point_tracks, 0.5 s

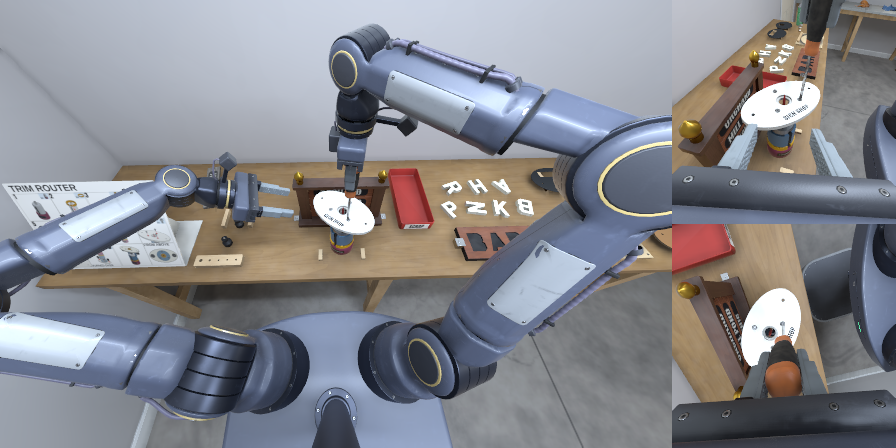R 33 -100 493, -1 55 83, -16 82 -55, 29. L -125 -55 563, 86 9 51, 23 81 -53, 60. Base. Head -3 56. Camera 728, 0 -55 -83
0: (354.1, 128.2, 0.393)
1: (351.3, 169.8, 0.507)
2: (348.5, 185.6, 0.480)
10: (233.2, 193.9, 0.502)
11: (287.0, 213.9, 0.541)
12: (283.4, 189.5, 0.584)
base: (0.000, 0.000, 0.000)
head: (-0.056, 0.983)

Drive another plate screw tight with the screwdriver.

0: (355.0, 127.7, 0.392)
1: (347.3, 175.1, 0.496)
2: (354.6, 179.2, 0.489)
10: (233.2, 194.0, 0.502)
11: (287.0, 214.0, 0.541)
12: (283.4, 189.6, 0.584)
